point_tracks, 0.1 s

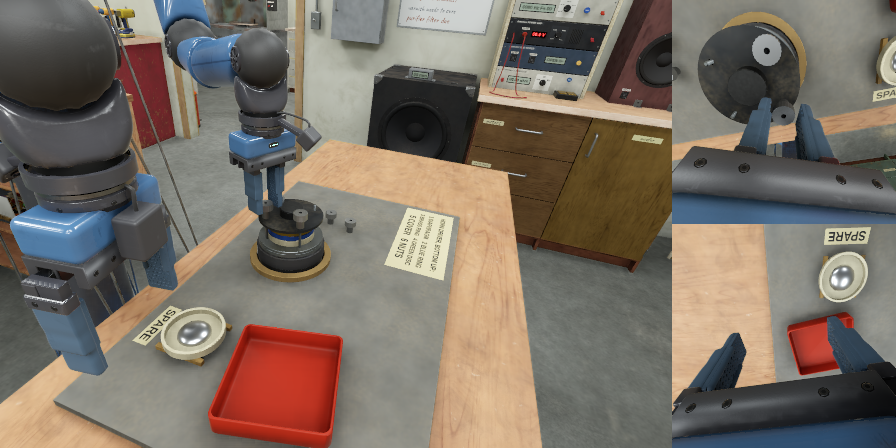R -192 82 337, -7 85 52, 18 -50 85, 94. L -120 -38 619, -7 85 52, -68 34 -65, 31. Base. Camera 1287, 7 -85 -52
0: (91.3, 195.8, 0.274)
1: (79.7, 362.4, 0.289)
2: (163.5, 273.4, 0.385)
10: (262.1, 131.4, 0.556)
11: (252.1, 205.4, 0.602)
12: (276.2, 196.4, 0.635)
base: (0.000, 0.000, 0.000)

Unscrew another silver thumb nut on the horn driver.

10: (261.8, 131.5, 0.556)
11: (259.4, 202.7, 0.612)
12: (268.9, 199.1, 0.625)
